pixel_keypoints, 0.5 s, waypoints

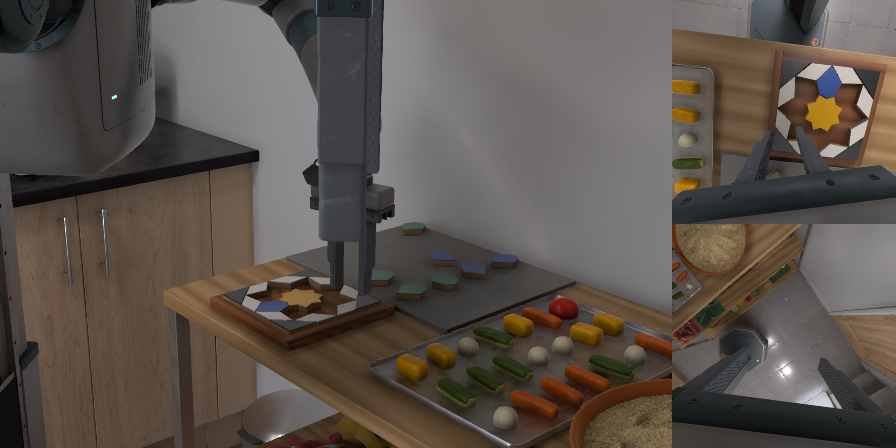R 10 -25 570, -1 95 32, -10 31 -94, 128. L 24 95 1507, -1 95 31, -82 -18 54, 42. Base. Camera 1487, 1 -95 -32

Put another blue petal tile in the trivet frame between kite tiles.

R521138501525392501507494501 L594450575569551560613550586 B500500500
